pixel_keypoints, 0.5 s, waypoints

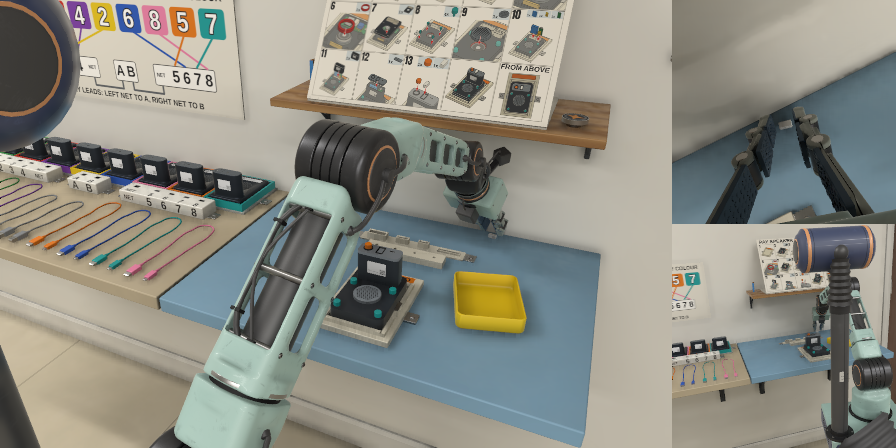R 321 1 1122, 43 38 82, 78 30 -55, 24. Base. Camera 578, -1 -88 -48

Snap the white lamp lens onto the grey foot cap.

R642470513645499512665509512 B500500500
